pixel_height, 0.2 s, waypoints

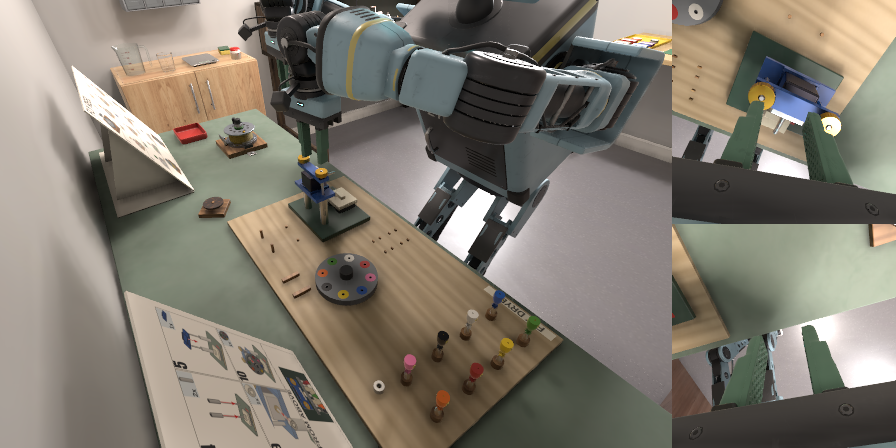R -132 290 902, 0 100 0, -50 0 87, 32. L -54 331 620, 0 100 -1, -73 0 68, 35. Base. Camera 522, -2 64 77, 100 3 0

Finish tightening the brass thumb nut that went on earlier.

R287086232 L312152190500457500500 B500500500
